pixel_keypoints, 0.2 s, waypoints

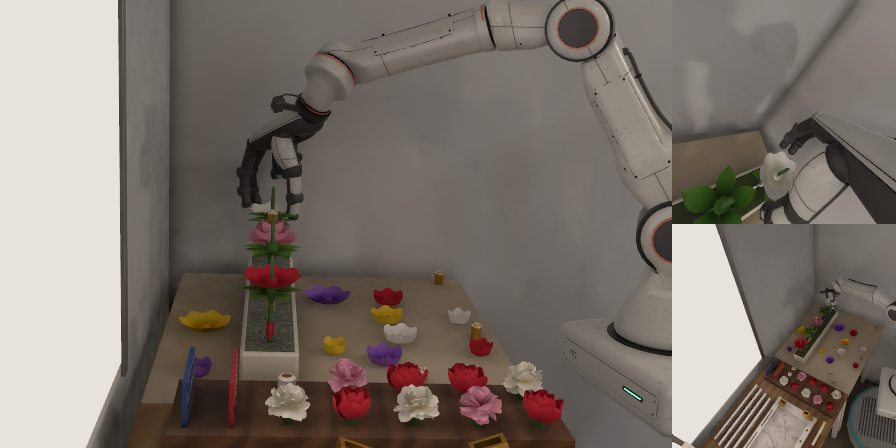R -121 -40 1717, -5 97 24, -68 -21 70, 98, tips 22 7 177, 34 126 178, 9 126 178, -14 58 92, -30 55 84. Base. Camera 553, 5 -97 -24

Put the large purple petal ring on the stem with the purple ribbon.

R437373500454475501417458499t500499500i500500500m500500500r500499502l501500500 B500500500
